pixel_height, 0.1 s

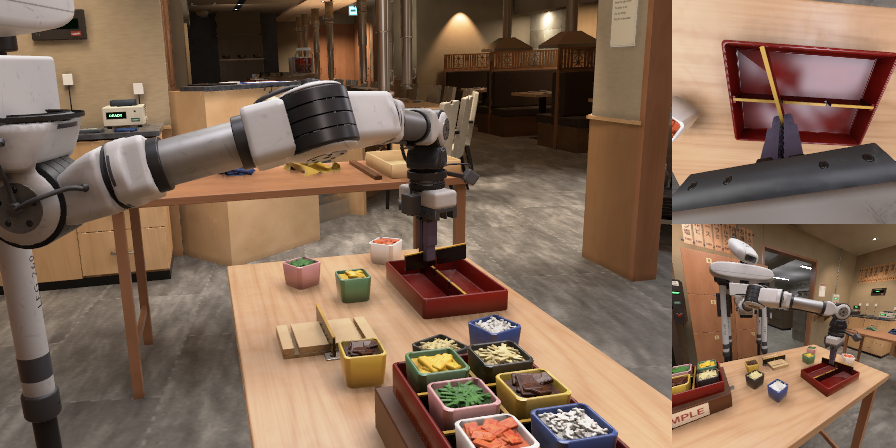R 153 337 1132, 0 100 0, 48 0 -88, 3. Base. Camera 405, -1 24 97, 100 3 0

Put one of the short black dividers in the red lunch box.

R426253067500500500497 B500500500
